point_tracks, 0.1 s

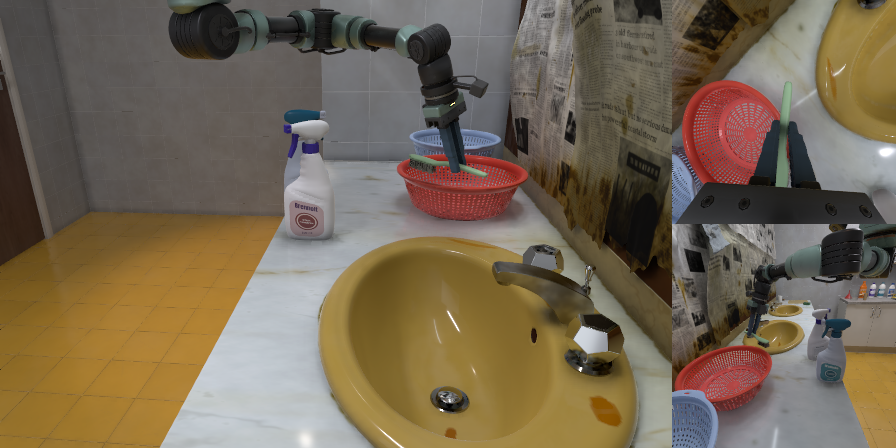R 248 -121 986, 32 84 43, -70 52 -49, 12. Camera 1224, -1 -93 -37
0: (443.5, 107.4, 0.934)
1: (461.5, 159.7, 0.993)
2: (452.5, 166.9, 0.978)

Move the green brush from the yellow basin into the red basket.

0: (450.0, 106.3, 0.975)
1: (463.9, 156.9, 1.037)
2: (459.5, 161.4, 1.026)
